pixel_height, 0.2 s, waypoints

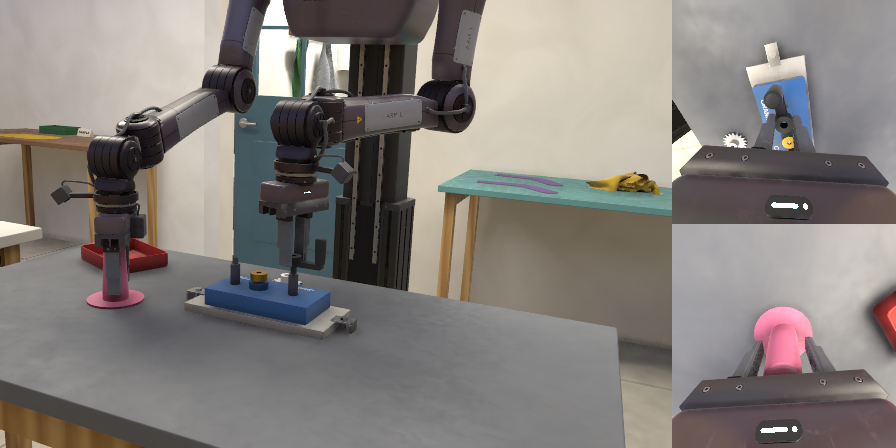R -350 328 986, 0 100 0, -14 0 99, 59. L -56 257 933, 0 100 0, -63 0 -77, 23. Base. Camera 362, 1 21 98, 100 -5 0

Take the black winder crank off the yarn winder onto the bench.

R135276041500501499500 L296248117500500500477 B500500500
